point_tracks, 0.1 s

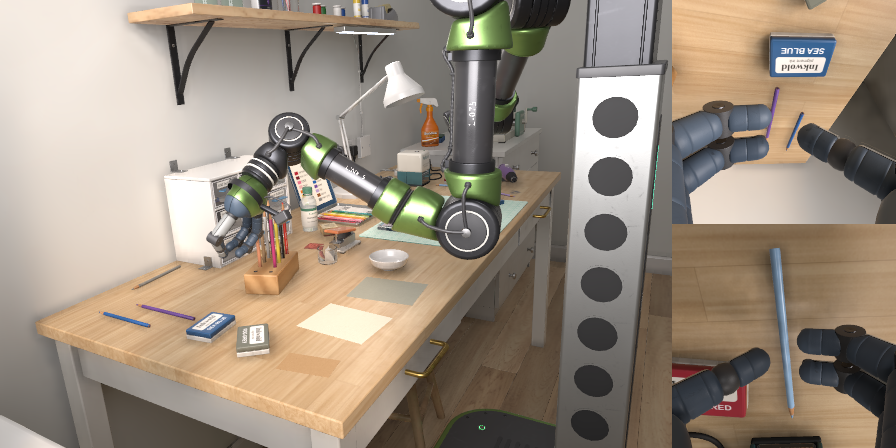R 456 -164 1931, 6 96 28, -46 28 -84, 17, tips 0 -18 129, 12 17 131, -12 17 131. L -193 57 954, -36 88 31, -42 14 -90, 17, tips 0 17 130, 12 -16 131, -12 -17 131. Base. Camera 1188, -6 -96 -28
0: (461.3, 144.3, 1.898)
1: (462.5, 176.5, 1.947)
2: (459.8, 178.6, 1.915)
3: (0.000, -0.018, 0.129)
4: (0.012, 0.017, 0.131)
5: (-0.012, 0.017, 0.131)
10: (247.6, 194.6, 0.917)
11: (220.4, 256.8, 0.938)
12: (232.8, 252.8, 0.971)
13: (0.000, 0.017, 0.130)
14: (0.012, -0.016, 0.131)
15: (-0.012, -0.017, 0.131)
base: (0.000, 0.000, 0.000)

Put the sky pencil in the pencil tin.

0: (460.8, 146.1, 1.901)
1: (462.0, 178.1, 1.950)
2: (459.3, 180.3, 1.918)
3: (0.000, -0.017, 0.129)
5: (-0.012, 0.017, 0.130)
10: (247.5, 194.6, 0.917)
11: (220.2, 256.9, 0.938)
12: (232.8, 252.8, 0.971)
14: (0.012, -0.017, 0.131)
15: (-0.012, -0.017, 0.130)
